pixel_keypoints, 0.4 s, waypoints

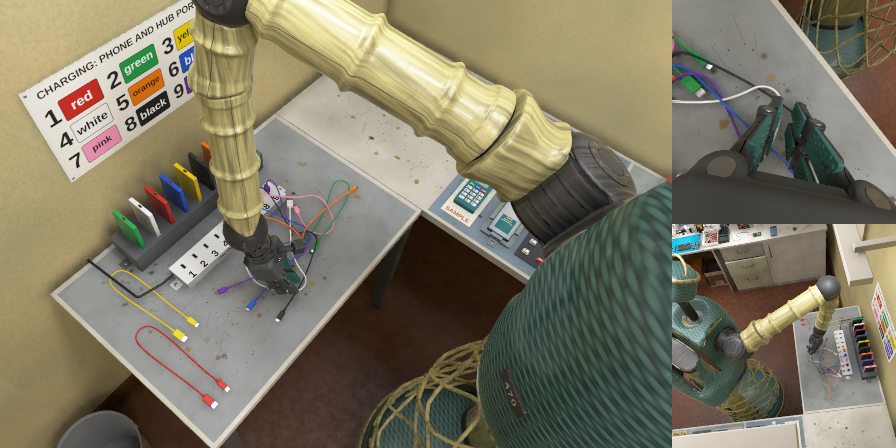R -112 136 1169, 27 54 79, -11 84 -54, 15. Camera 1117, 7 -53 -84

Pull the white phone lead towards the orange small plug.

R431555520451583518449602518
